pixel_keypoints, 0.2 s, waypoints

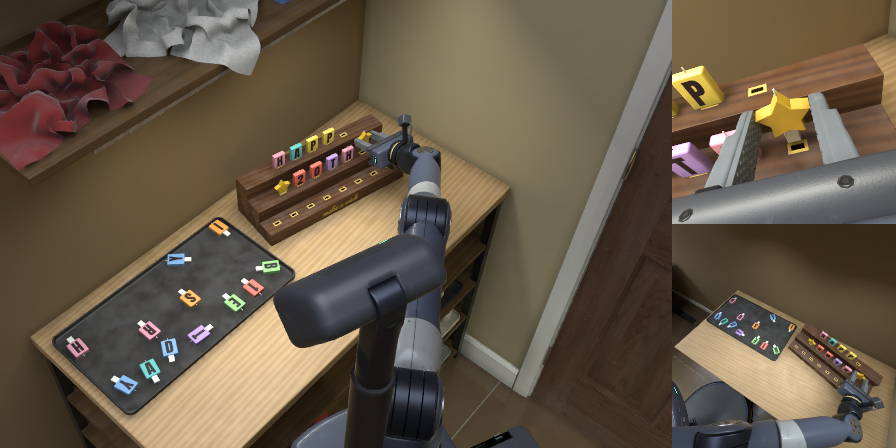R 77 -213 1982, -58 -34 74, 79 -43 43, 40. Base. Camera 1461, 4 -67 -74

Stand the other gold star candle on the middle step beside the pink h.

R559392500521379501537367499
